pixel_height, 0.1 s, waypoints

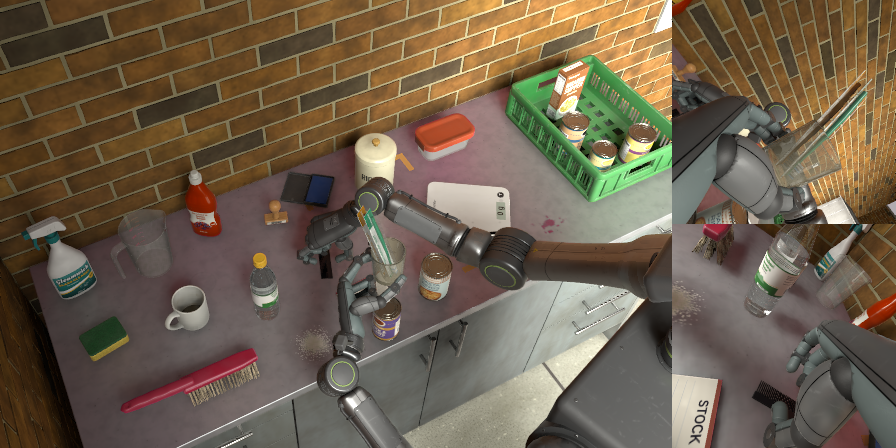R -35 1453 1017, -1 100 0, -99 -1 -11, 26, tips 19 25 128, 20 86 129, 7 52 88, -12 48 79, -26 47 71. L 101 1232 846, 80 -26 54, 56 0 -83, 61, tips 18 -20 148, 28 -106 151, 8 -92 150, -12 -51 67, -26 -50 60. Camera 1492, -1 79 62, 100 1 0

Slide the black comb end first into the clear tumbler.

R325264028501500501499t500498500i500500500m500500501r500500500l500500500 L388268260500499501484t500482497i500500500m499516496r500500500l501501500
